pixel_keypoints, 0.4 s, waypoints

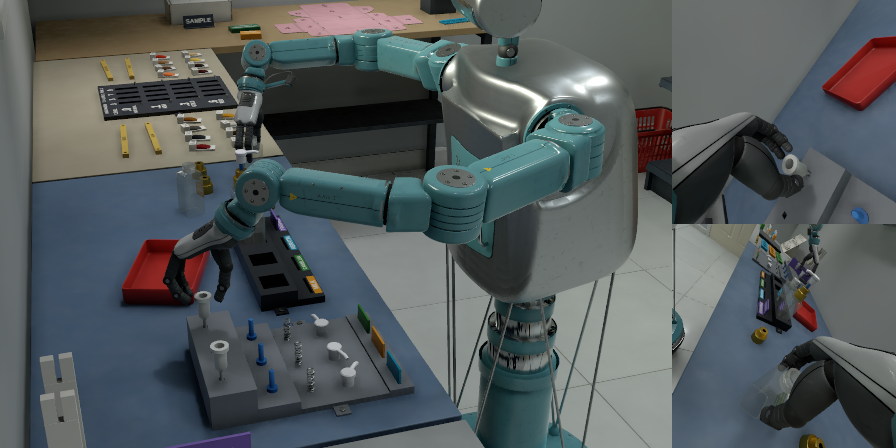R -198 -170 2105, 1 90 43, -25 42 -87, 56, tips 15 12 124, 24 82 125, 7 83 125. L -211 111 1428, 0 90 43, 100 2 -5, 35, tips 15 -22 124, 24 -72 125, 7 -72 125. Base. Camera 839, 0 -90 -43

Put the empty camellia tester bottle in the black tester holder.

R412316500419383497410397503t500507500i500491500m500491500 L362501500383603500351602500t500501500i500500500m500501500 B500500500
